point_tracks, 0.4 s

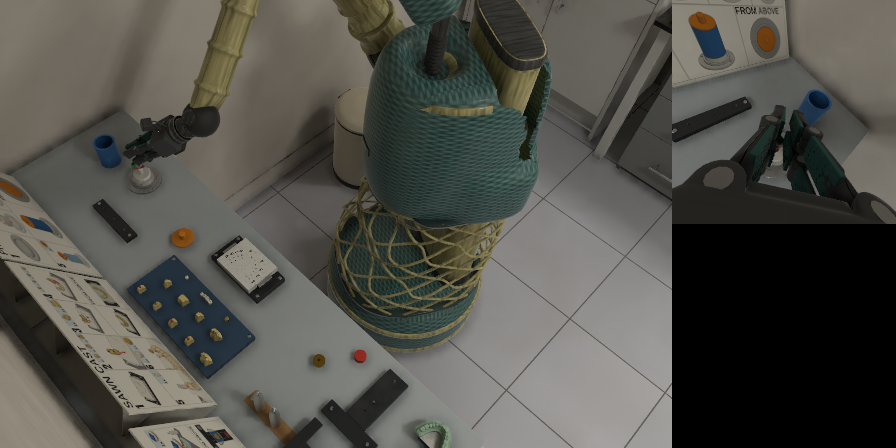R -499 -177 1611, -81 29 51, 7 -82 57, 9. Base. Camera 1361, 3 -57 -82
0: (167.9, 134.8, 1.550)
1: (133.9, 156.6, 1.603)
2: (136.8, 147.7, 1.620)
base: (0.000, 0.000, 0.000)

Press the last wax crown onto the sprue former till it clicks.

0: (170.1, 136.9, 1.559)
1: (136.5, 158.1, 1.612)
2: (139.0, 150.1, 1.627)
